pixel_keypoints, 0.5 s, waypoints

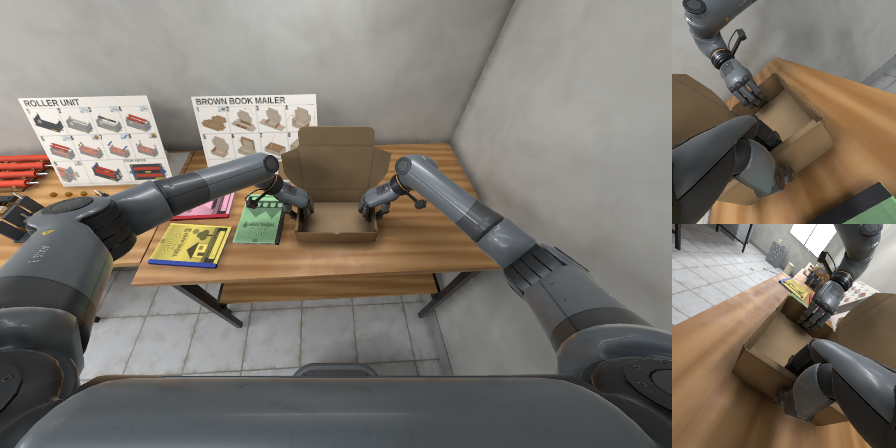R 124 -22 773, 0 59 81, -100 -4 3, 4, tips 16 39 122, 25 58 124, 6 60 123, -14 61 120. L -121 -20 773, 0 59 81, -100 1 -1, 3, tips 17 -38 122, 25 -58 124, 6 -58 123, -14 -59 118. Base. Head 0 54. Camera 647, 0 -58 -81

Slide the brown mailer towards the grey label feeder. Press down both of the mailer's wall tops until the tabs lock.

R541451496540489497530489497t500496501i500504500m500502500r500504500 L458452497458489497468489498t500504501i500497500m500497501r500496500 B500500500
